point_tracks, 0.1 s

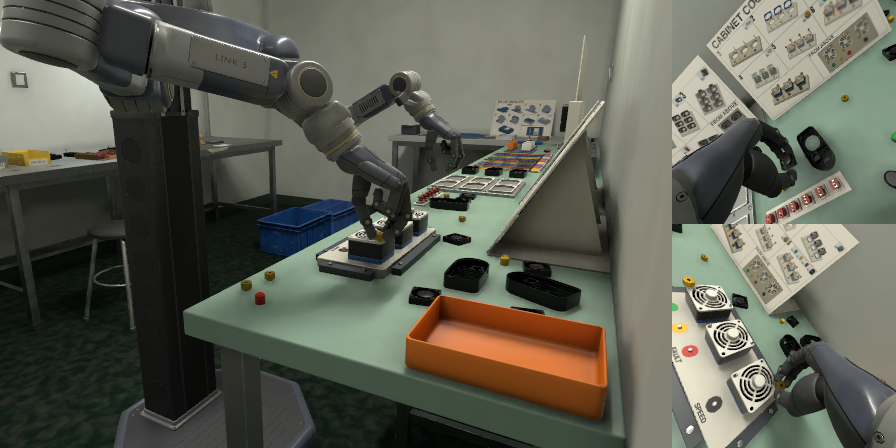R 67 11 724, -1 96 26, 100 0 1, 6, tips 14 36 124, 24 57 125, 6 58 125, -10 42 56, -22 42 51. L 274 -149 1212, 0 97 26, -88 -12 46, 23, tips 15 -28 124, 24 -66 126, 6 -66 126, -10 -40 66, -21 -39 59. Base. Camera 267, 0 -97 -26
0: (380.4, 152.0, 0.693)
1: (369.5, 229.8, 0.724)
2: (386.4, 229.8, 0.724)
3: (0.014, 0.036, 0.124)
4: (0.024, 0.057, 0.125)
5: (0.006, 0.058, 0.125)
6: (-0.010, 0.042, 0.056)
7: (-0.022, 0.042, 0.051)
10: (443.6, 118.2, 1.181)
11: (432.7, 165.0, 1.222)
12: (449.1, 166.1, 1.202)
13: (0.015, -0.028, 0.124)
14: (0.024, -0.066, 0.126)
15: (0.006, -0.066, 0.126)
16: (-0.010, -0.040, 0.066)
17: (-0.021, -0.039, 0.059)
base: (0.000, 0.000, 0.000)

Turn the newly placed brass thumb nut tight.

0: (380.6, 151.5, 0.693)
1: (372.2, 228.8, 0.727)
2: (384.8, 229.9, 0.721)
3: (0.017, 0.047, 0.120)
4: (0.022, 0.049, 0.123)
5: (0.006, 0.052, 0.122)
6: (-0.010, 0.043, 0.056)
7: (-0.021, 0.042, 0.051)
10: (443.5, 118.0, 1.181)
11: (432.7, 164.9, 1.222)
12: (448.9, 166.0, 1.202)
13: (0.016, -0.029, 0.124)
17: (-0.021, -0.039, 0.060)
